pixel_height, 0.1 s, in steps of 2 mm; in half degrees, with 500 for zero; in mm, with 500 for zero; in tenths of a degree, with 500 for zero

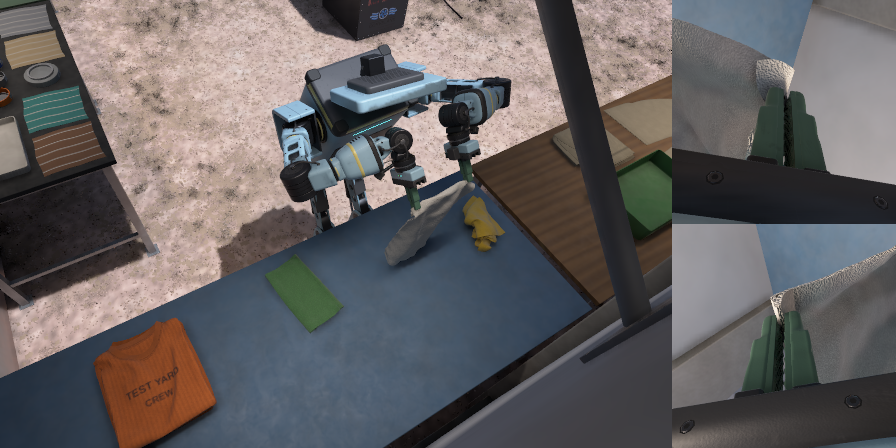R 308 1084 807, 35 76 -55, -40 65 64, 4. L 489 1083 923, 35 75 -56, 40 -66 -64, 4. Base. Camera 2323, 5 83 56, 100 -6 0

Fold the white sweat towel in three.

R421204638492500495496 L475175639492500495502 B500500500
